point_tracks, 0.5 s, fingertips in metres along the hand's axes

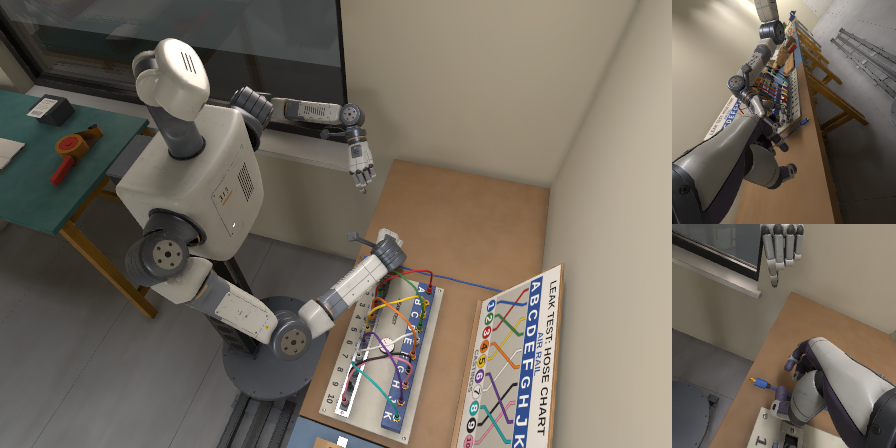R 120 85 1345, -20 48 85, 37 -77 52, 14, tips 17 27 107, 17 67 108, 6 43 74, -10 40 66, -21 39 59. L 90 -120 1417, 34 75 56, 14 -63 76, 10, tips 15 -29 125, 15 -65 126, 6 -43 74, -10 -40 66, -22 -39 60. Base. Camera 1203, -8 -58 -81
0: (386.3, 232.6, 1.242)
1: (372.7, 255.3, 1.336)
2: (376.3, 246.5, 1.354)
3 thumb: (0.017, 0.027, 0.107)
4 index: (0.017, 0.067, 0.108)
5 middle: (0.006, 0.043, 0.074)
6 ring: (-0.010, 0.040, 0.066)
7 little: (-0.021, 0.039, 0.059)
10: (351.0, 153.8, 1.350)
11: (363.4, 182.7, 1.429)
12: (362.6, 188.1, 1.405)
13 thumb: (0.015, -0.029, 0.125)
14 index: (0.015, -0.065, 0.126)
15 middle: (0.006, -0.043, 0.074)
16 ring: (-0.010, -0.040, 0.066)
17 little: (-0.022, -0.039, 0.060)
base: (0.000, 0.000, 0.000)

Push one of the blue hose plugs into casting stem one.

0: (387.8, 232.4, 1.247)
1: (373.7, 254.7, 1.342)
2: (377.4, 245.9, 1.359)
3 thumb: (0.016, 0.026, 0.106)
4 index: (0.017, 0.067, 0.107)
5 middle: (0.007, 0.043, 0.074)
6 ring: (-0.010, 0.041, 0.065)
10: (351.1, 153.8, 1.350)
11: (363.5, 182.7, 1.429)
12: (362.6, 188.1, 1.406)
14 index: (0.015, -0.064, 0.126)
15 middle: (0.006, -0.044, 0.074)
17 little: (-0.021, -0.039, 0.059)
